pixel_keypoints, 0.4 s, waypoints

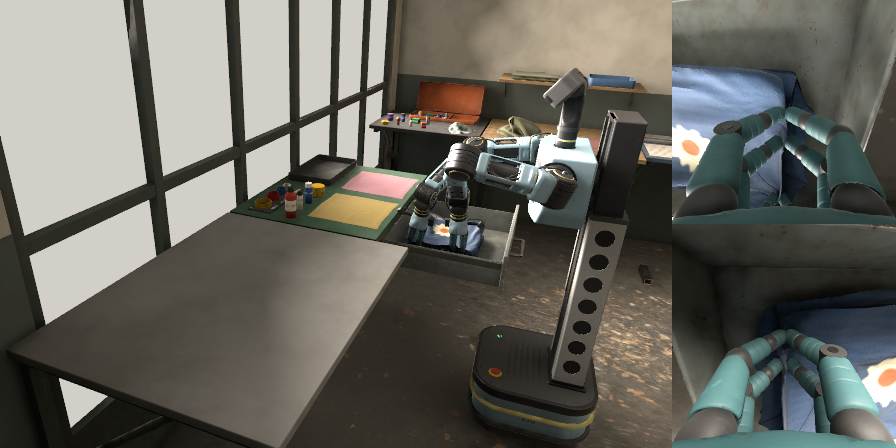R 308 64 1995, -7 79 61, 40 -54 74, 0, tips 19 -3 132, 19 6 133, -19 8 133, -19 -8 132. L 459 85 1926, 13 81 57, -35 58 -74, 0, tips 18 8 129, 19 -7 129, -19 -8 129, -19 8 129. Base. Camera 1512, 3 -91 -40

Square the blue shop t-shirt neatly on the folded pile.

R583484497577524496579520496t500518490i500472483m500471483r500529483 L621493500t500489495i500518490m500519490r500481490 B500500500
